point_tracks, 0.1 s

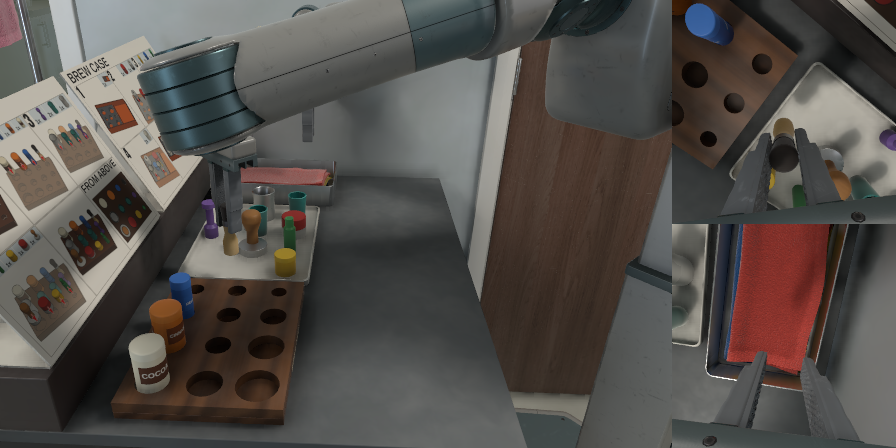R -68 -221 1364, -2 89 45, 3 -45 89, 39. L -189 -4 982, -1 89 45, -69 -34 64, 26. Base. Camera 571, 1 -89 -46
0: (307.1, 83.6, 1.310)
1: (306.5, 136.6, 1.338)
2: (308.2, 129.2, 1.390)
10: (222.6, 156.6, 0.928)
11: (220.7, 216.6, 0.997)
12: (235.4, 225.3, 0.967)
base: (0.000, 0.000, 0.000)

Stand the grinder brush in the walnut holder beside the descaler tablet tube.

0: (307.1, 83.7, 1.309)
1: (306.5, 136.6, 1.338)
2: (308.2, 129.2, 1.390)
10: (198.3, 164.7, 0.887)
11: (198.8, 227.1, 0.954)
12: (211.8, 235.5, 0.928)
